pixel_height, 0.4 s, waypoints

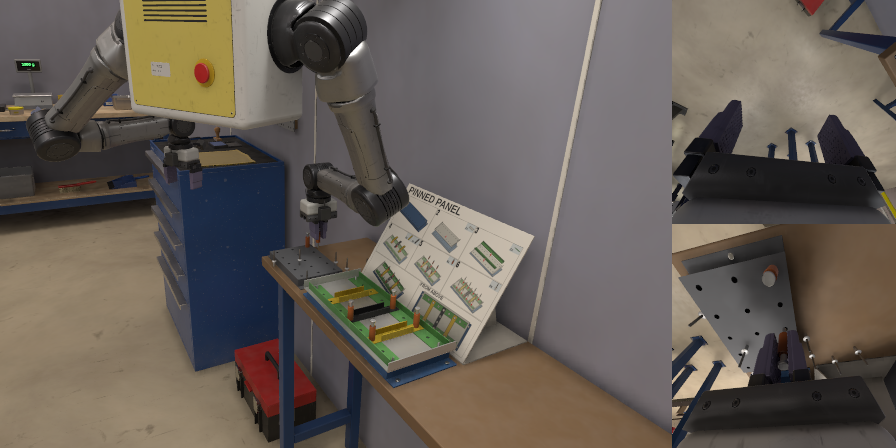R -35 531 1330, 0 100 1, 88 -1 48, 12. L -446 415 1428, 0 100 0, 86 0 -52, 94. Base. Camera 625, 1 35 94, 100 -3 0

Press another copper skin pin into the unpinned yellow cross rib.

R345245110499500500488 L183180211 B500500500
